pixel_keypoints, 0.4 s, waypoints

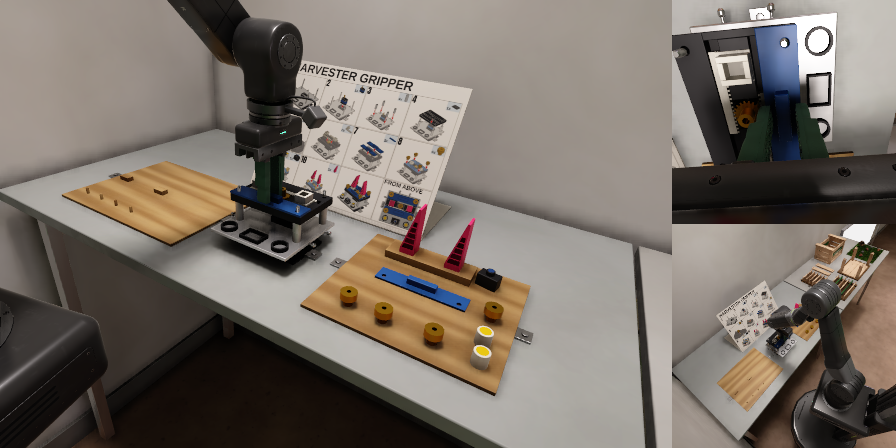R -110 -53 713, -7 88 47, -51 37 -78, 21. Base. Camera 399, 7 -88 -47

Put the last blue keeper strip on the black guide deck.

R437330486445433492427445483 B500500500
